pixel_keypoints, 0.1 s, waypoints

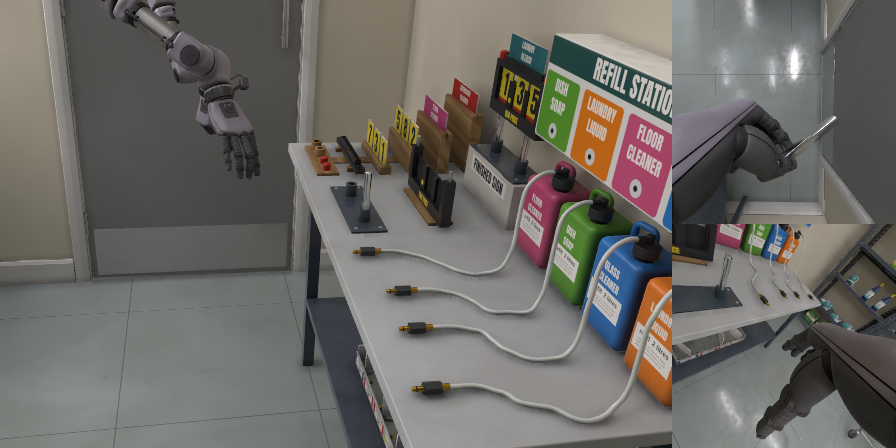R -214 -136 1514, -6 89 45, 59 39 -70, 96, tips 15 -12 123, 26 105 124, 5 106 125, -16 106 122, -40 102 103. L -375 -322 2206, 40 31 87, 55 -83 4, 10, tips 16 -34 125, 21 -59 126, 5 -57 125, -12 -43 56, -28 -40 51. Base. Camera 1453, 6 -89 -45

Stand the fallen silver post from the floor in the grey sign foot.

R403328499 L379330483405338482403347483t504470487i499517494m500516491r500500500l500501500 B500500500
